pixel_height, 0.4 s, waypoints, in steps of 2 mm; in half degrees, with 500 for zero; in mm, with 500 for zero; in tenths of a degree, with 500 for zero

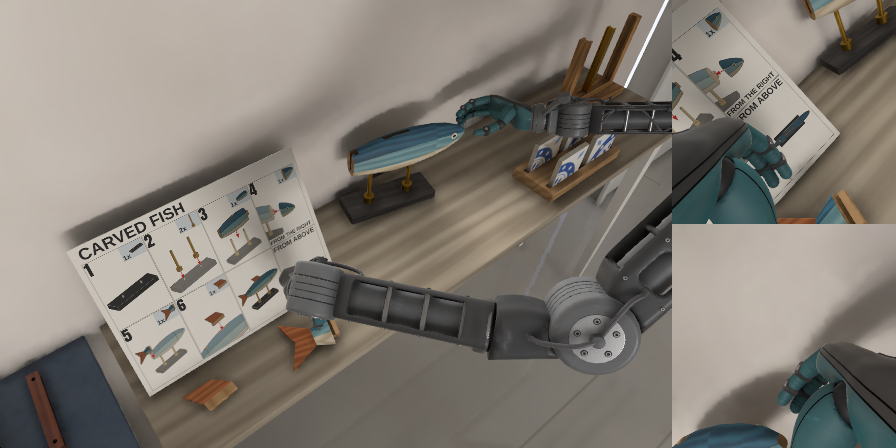R 304 749 970, -89 22 -40, -42 -3 91, 51, tips 15 14 124, 21 79 126, 4 80 125, -13 80 121. L -43 816 522, 3 100 -3, 35 -4 -94, 53, tips 15 -12 124, 23 -81 125, 6 -81 125, -10 -40 66. Base. Camera 1716, 0 75 66, 100 0 0

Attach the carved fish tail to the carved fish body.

R469122484500500500499t500500500i500500500m500500500r500500500 L313333409500499499500t500500500i500500500m500500500r500500499 B500500500
